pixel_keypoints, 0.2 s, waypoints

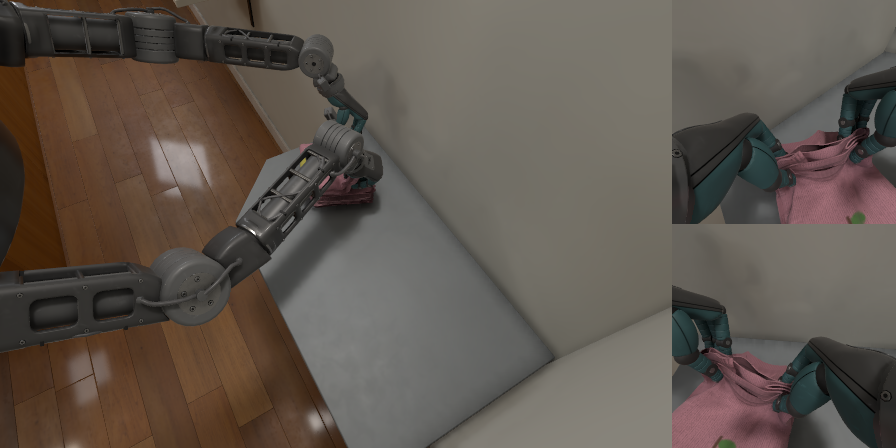R 42 -119 928, -31 22 93, 95 -1 32, 2, tips 14 33 126, 22 50 125, 1 50 127, -13 47 122. L 27 -203 980, -17 81 56, -95 1 -31, 0, tips 15 -34 126, 22 -50 126, 2 -48 126, -13 -47 122. Base. Camera 816, 2 -53 -85

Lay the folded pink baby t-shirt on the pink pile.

R536396500513425501520425499t502500498i500515502m502515500r498522502 L519309500t500500497i500487501m501482500r499480502 B500500500
